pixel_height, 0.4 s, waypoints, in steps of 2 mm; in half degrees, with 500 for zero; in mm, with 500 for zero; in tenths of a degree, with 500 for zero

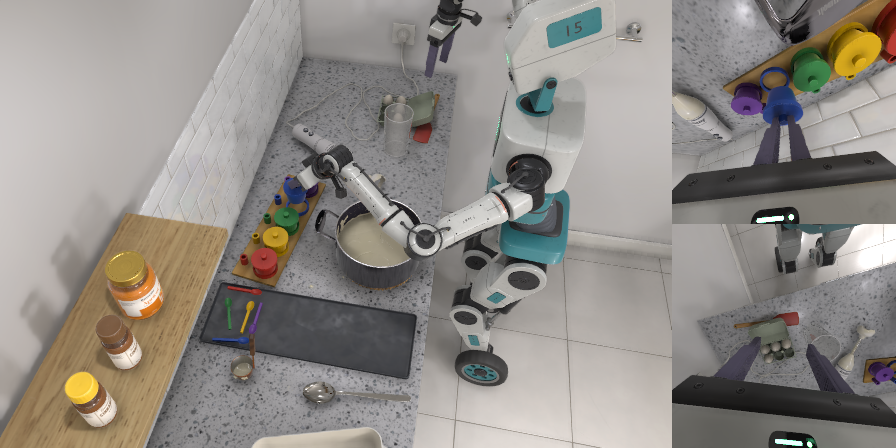R 309 1126 1568, -6 100 4, -58 0 -82, 85. L -129 1265 1198, -49 76 42, -66 -1 -76, 15. Base. Camera 2320, -1 77 63, 100 1 0

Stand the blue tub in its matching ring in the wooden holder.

R435065597 L295182518500496499485 B500500500
